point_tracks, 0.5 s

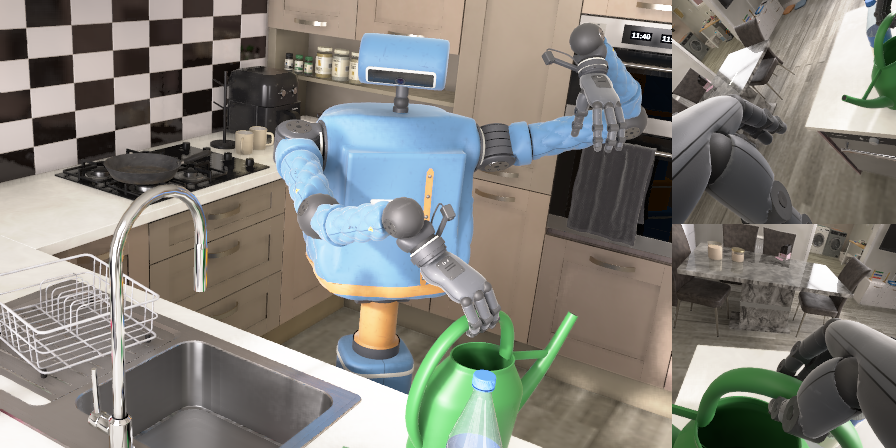R 247 165 1385, 32 82 47, 55 24 -80, 3, tips 17 39 121, 25 64 124, 6 52 123, -13 54 120. L 540 -183 1719, -7 94 34, -22 -34 91, 96, tips 17 13 122, 29 -106 123, 6 -107 125, -18 -107 121. Camera 935, 7 -94 -34
0: (461.4, 263.4, 1.329)
1: (474.3, 316.7, 1.394)
2: (483.5, 321.2, 1.376)
3: (0.017, 0.039, 0.121)
4: (0.025, 0.064, 0.124)
5: (0.006, 0.052, 0.123)
6: (-0.013, 0.054, 0.120)
10: (598.0, 81.0, 1.678)
11: (574.6, 130.6, 1.772)
12: (602.3, 144.1, 1.666)
13: (0.017, 0.013, 0.122)
14: (0.029, -0.106, 0.123)
15: (0.006, -0.107, 0.125)
16: (-0.018, -0.107, 0.121)

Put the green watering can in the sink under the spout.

0: (440.9, 257.0, 1.348)
1: (456.6, 310.0, 1.411)
2: (464.0, 313.9, 1.395)
3: (0.022, 0.069, 0.105)
4: (0.023, 0.040, 0.113)
5: (0.006, 0.044, 0.119)
6: (-0.012, 0.050, 0.118)
10: (598.0, 81.0, 1.679)
11: (574.6, 130.6, 1.772)
12: (602.4, 144.0, 1.666)
